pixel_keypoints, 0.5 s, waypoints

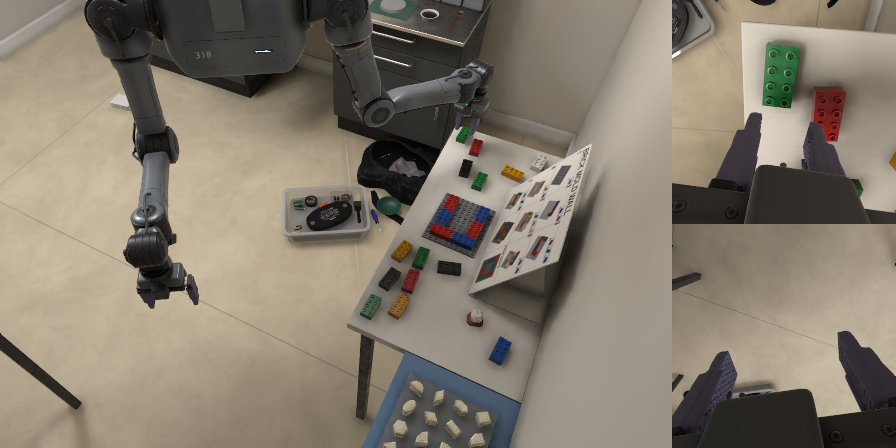R -392 183 1228, 1 62 79, -100 8 -5, 94. L 426 -316 1668, 1 62 78, 83 43 -35, 40. Base. Camera 1193, -1 -62 -79

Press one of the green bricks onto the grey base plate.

R324571500362608500314614500 L636302513637350513621340513 B500500500
